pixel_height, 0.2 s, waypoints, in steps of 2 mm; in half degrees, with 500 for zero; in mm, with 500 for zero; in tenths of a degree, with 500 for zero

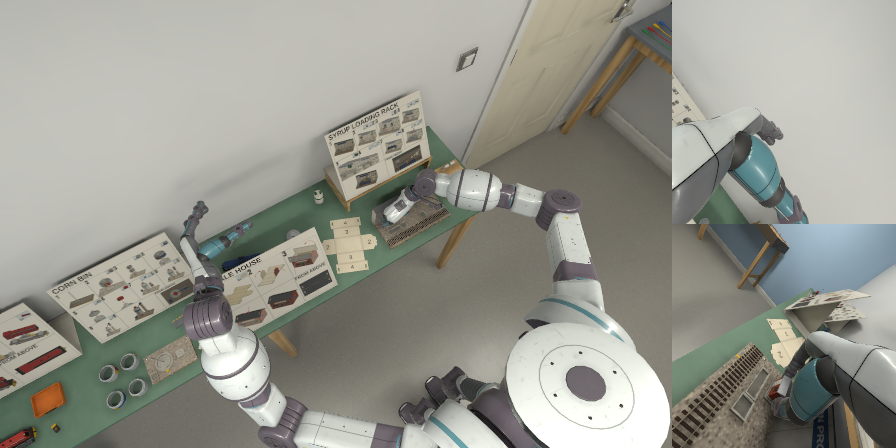R 162 1487 721, -20 97 16, -79 -6 -61, 15, tips 22 34 153, 23 84 154, 9 55 79. L -311 869 437, 45 10 89, 89 -15 -43, 119, tips 21 14 152, 30 -130 154, 6 -130 154. Base. Camera 2392, -3 90 43, 100 4 0

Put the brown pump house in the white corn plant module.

R388220452500500500485t500502500i500498500m500500500 L221216762t500500500
